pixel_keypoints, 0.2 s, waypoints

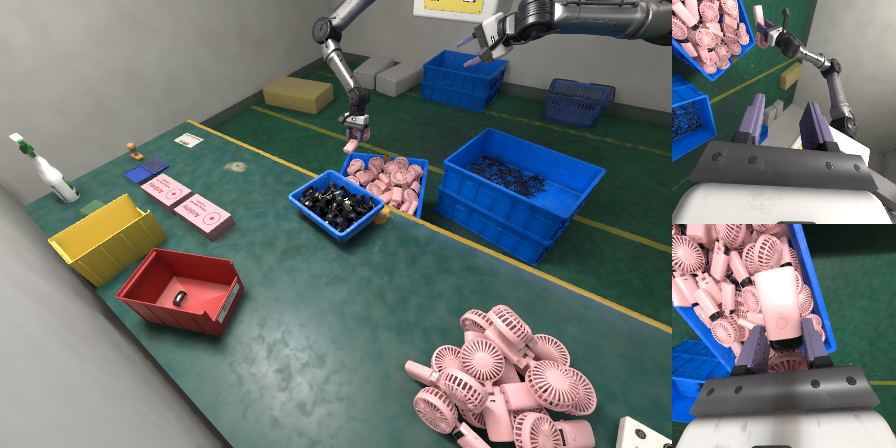R 83 -382 1396, -7 84 54, -86 -32 40, 42. L 363 -475 868, -55 1 84, -48 -83 -30, 46. Base. Camera 1437, -8 -68 -73

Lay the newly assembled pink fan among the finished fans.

R520338517522380518513377514 L673209500625225500633260500 B500500500
